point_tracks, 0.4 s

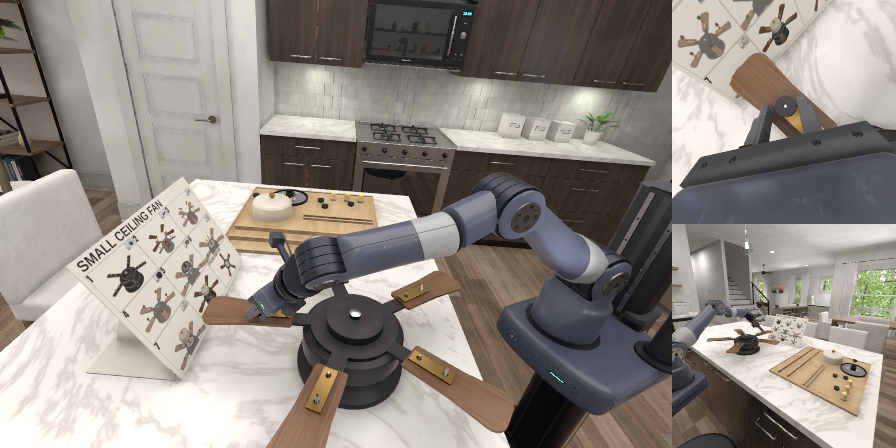R -151 165 670, -57 47 68, 58 -36 73, 38. Base. Camera 614, 7 -88 -47
0: (287.8, 284.6, 0.589)
1: (248.6, 313.1, 0.649)
2: (269.9, 297.6, 0.691)
base: (0.000, 0.000, 0.000)

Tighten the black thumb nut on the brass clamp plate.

0: (299.9, 269.0, 0.632)
1: (258.3, 314.4, 0.648)
2: (263.9, 294.7, 0.699)
